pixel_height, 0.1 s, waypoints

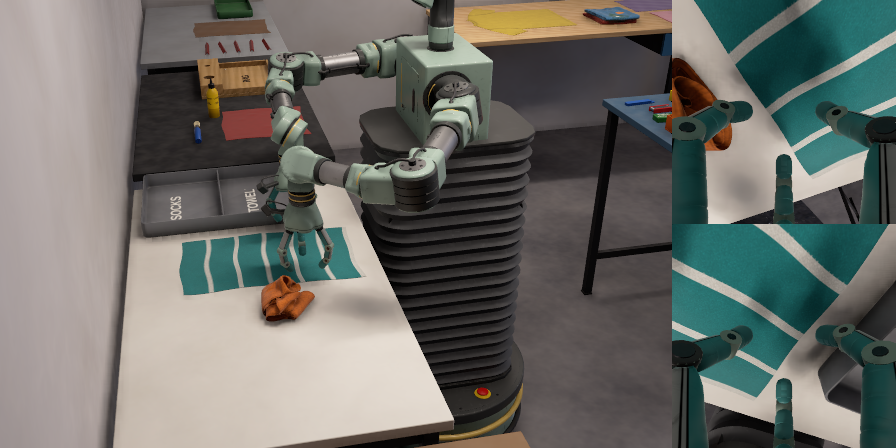R -125 928 1780, 0 100 0, -16 0 99, 68, tips 0 -42 146, 36 21 147, -36 21 146. L -91 927 1575, 0 100 0, -17 0 99, 68, tips 0 42 147, 36 -21 146, -36 -21 147. Base. Camera 977, -1 47 88, 100 2 0

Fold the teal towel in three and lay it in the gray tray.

R293221040500500500491t500505500i496498500m504498500 L304262041499499500491t500495500i496502500m504503500 B500499500
